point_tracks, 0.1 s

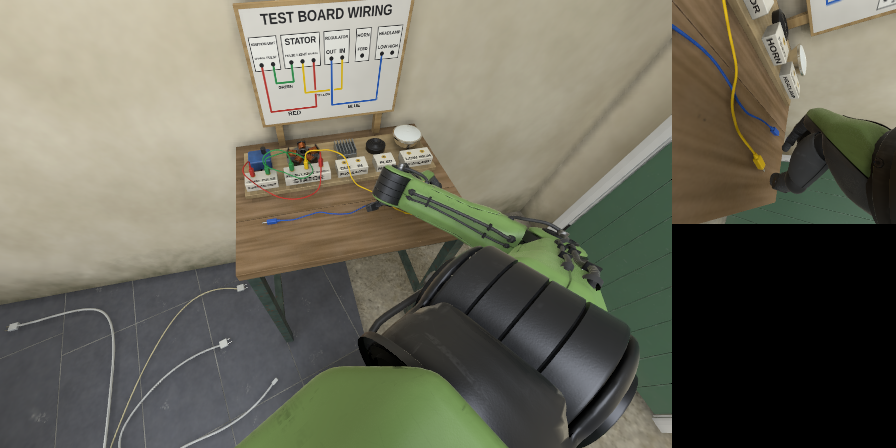R 257 -52 726, 67 54 51, 22 -80 56, 23, tips 15 21 124, 15 74 125, 6 43 74, -10 41 66. Base. Camera 613, 0 -59 -81
0: (407.7, 175.1, 0.664)
1: (431.6, 209.8, 0.714)
2: (431.9, 197.5, 0.738)
3: (0.015, 0.021, 0.124)
4: (0.015, 0.074, 0.125)
5: (0.006, 0.043, 0.074)
6: (-0.010, 0.041, 0.066)
base: (0.000, 0.000, 0.000)

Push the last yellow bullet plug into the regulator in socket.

0: (408.8, 181.1, 0.678)
1: (430.9, 214.1, 0.731)
2: (431.1, 203.7, 0.752)
3: (0.015, 0.025, 0.124)
4: (0.015, 0.069, 0.125)
5: (0.006, 0.044, 0.074)
6: (-0.010, 0.040, 0.066)
